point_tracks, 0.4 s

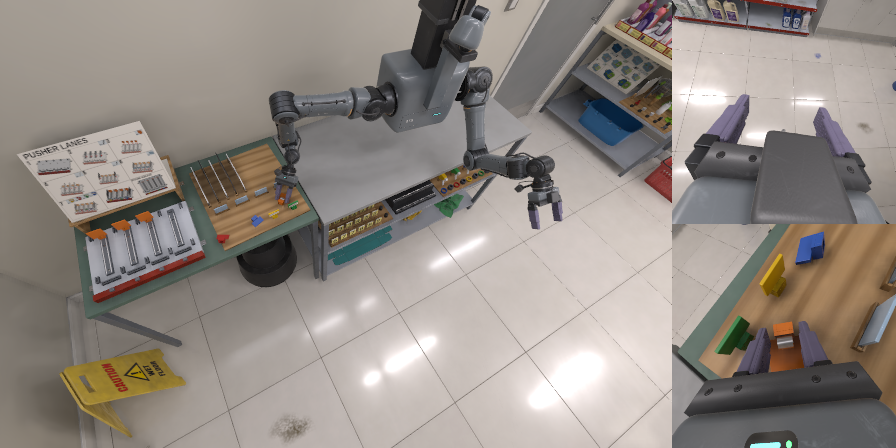R -258 -121 1434, -28 92 28, -93 -32 14, 41. L 785 -8 1114, 25 95 18, -94 28 -21, 94. Base. Camera 2075, 4 -50 -87
0: (286.9, 173.7, 1.400)
1: (287.0, 199.9, 1.429)
2: (275.3, 195.9, 1.438)
10: (541.9, 189.5, 1.092)
11: (533.6, 225.2, 1.102)
12: (557.8, 216.6, 1.125)
base: (0.000, 0.000, 0.000)

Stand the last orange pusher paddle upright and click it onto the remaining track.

0: (286.8, 173.6, 1.401)
1: (283.0, 198.5, 1.432)
2: (279.2, 197.2, 1.435)
10: (542.0, 189.5, 1.092)
11: (533.6, 225.2, 1.102)
12: (557.8, 216.6, 1.126)
